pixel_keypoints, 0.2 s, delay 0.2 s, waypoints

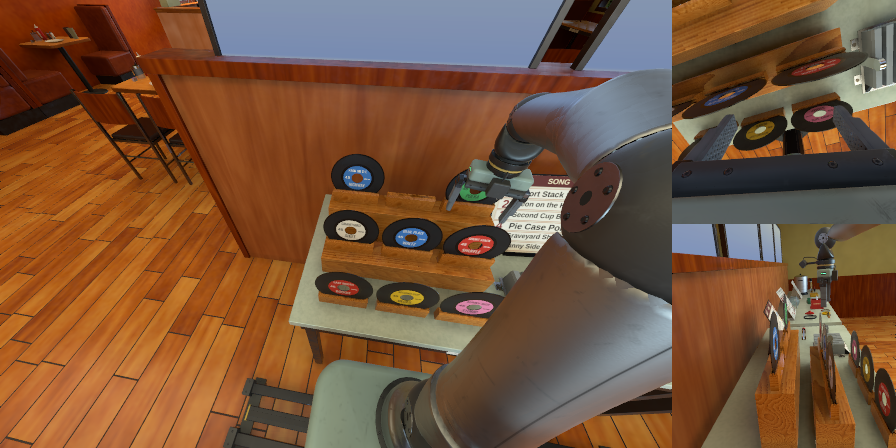R 343 -32 555, 0 67 74, 93 27 -25, 110. Base. Camera 727, 0 -67 -74

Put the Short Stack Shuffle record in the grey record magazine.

R669420506618467519667498490 B500501500
